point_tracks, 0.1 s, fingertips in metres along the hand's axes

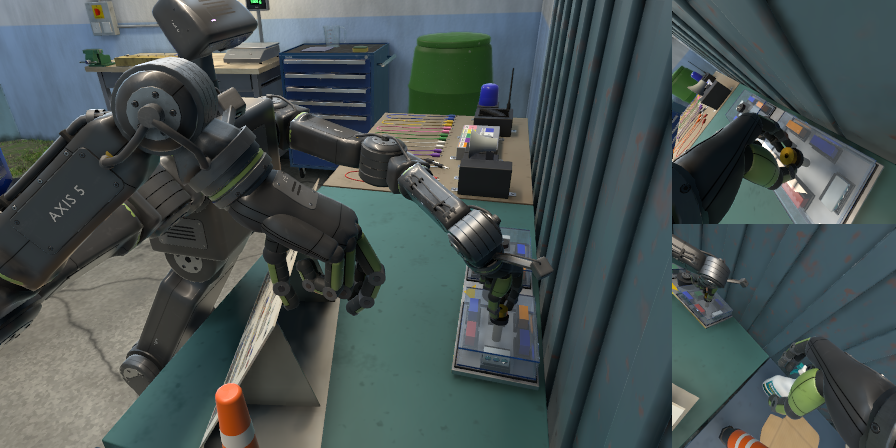R -13 71 454, 5 88 48, 100 -2 -7, 46, tips 15 16 124, 24 77 126, 6 77 125, -10 40 66, -21 39 59. L 306 155 866, 5 88 48, -69 37 -62, 25, tips 15 -27 124, 24 -66 126, 6 -67 125, -10 -40 66, -21 -39 59. Base. Camera 660, -5 -88 -48
0: (312.1, 182.5, 0.397)
1: (287.9, 295.7, 0.457)
2: (355.0, 295.1, 0.452)
3 thumb: (0.015, 0.016, 0.124)
4 index: (0.024, 0.077, 0.126)
5 middle: (0.006, 0.077, 0.125)
6 ring: (-0.010, 0.040, 0.066)
7 little: (-0.021, 0.039, 0.059)
10: (507.7, 251.8, 0.809)
11: (493.5, 312.3, 0.853)
12: (504.7, 300.8, 0.880)
13 thumb: (0.015, -0.027, 0.124)
14 index: (0.024, -0.066, 0.126)
15 middle: (0.006, -0.067, 0.125)
16 ring: (-0.010, -0.040, 0.066)
17 little: (-0.021, -0.039, 0.059)
base: (0.000, 0.000, 0.000)

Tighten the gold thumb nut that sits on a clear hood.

0: (312.1, 182.3, 0.398)
1: (288.0, 295.6, 0.457)
2: (355.1, 294.9, 0.452)
7 little: (-0.021, 0.039, 0.060)
10: (507.9, 252.3, 0.810)
11: (494.0, 311.7, 0.856)
12: (504.5, 302.1, 0.879)
13 thumb: (0.015, -0.028, 0.124)
14 index: (0.024, -0.063, 0.126)
15 middle: (0.006, -0.063, 0.125)
16 ring: (-0.010, -0.040, 0.065)
